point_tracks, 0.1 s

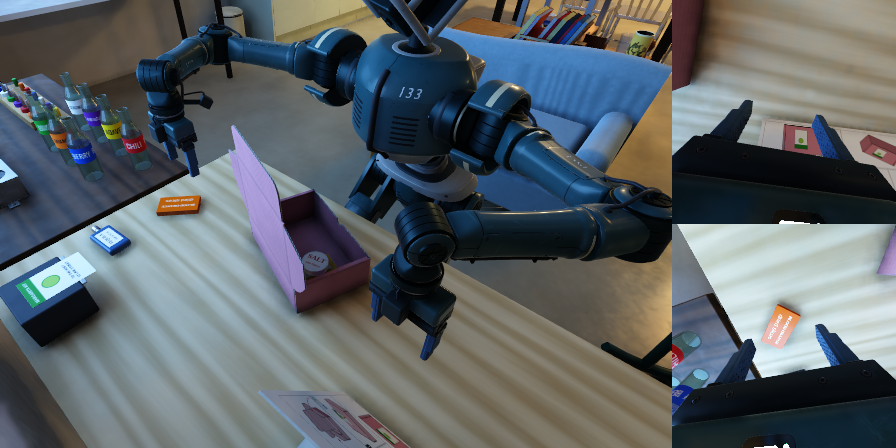R -360 -145 935, -2 72 69, 72 49 -49, 84. L 102 165 613, -2 73 68, 71 48 -51, 84. Base. Camera 671, 2 -73 -68
0: (168.5, 115.2, 0.852)
1: (170.6, 152.5, 0.961)
2: (194.3, 171.0, 0.910)
10: (412.3, 280.7, 0.531)
11: (429.0, 352.1, 0.586)
12: (375.0, 310.0, 0.639)
base: (0.000, 0.000, 0.000)

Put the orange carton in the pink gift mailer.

0: (167.3, 116.4, 0.854)
1: (170.4, 152.3, 0.965)
2: (186.9, 174.1, 0.906)
10: (412.3, 280.8, 0.531)
11: (429.0, 352.1, 0.586)
12: (375.0, 310.1, 0.639)
